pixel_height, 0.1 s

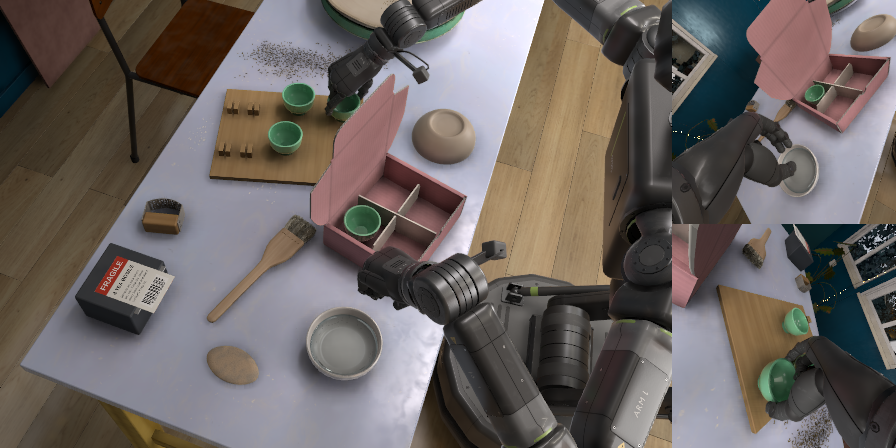R 57 1059 1013, -15 97 21, -82 0 -57, 43, tips 15 6 124, 15 86 125, 6 44 68, -10 40 60, -21 40 55. L 119 923 482, 0 100 0, 58 0 -82, 20, tips 15 -29 125, 24 -64 125, 7 -64 126, -10 -40 66, -21 -39 59. Base. Camera 1114, 3 83 55, 100 -4 0

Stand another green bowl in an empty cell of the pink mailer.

R343103055500500500485t500516499i501486500m500500497r500501497l500501498 L390293192500500500501t500500500i500500500m500500500r500500499l500500500 B500500500
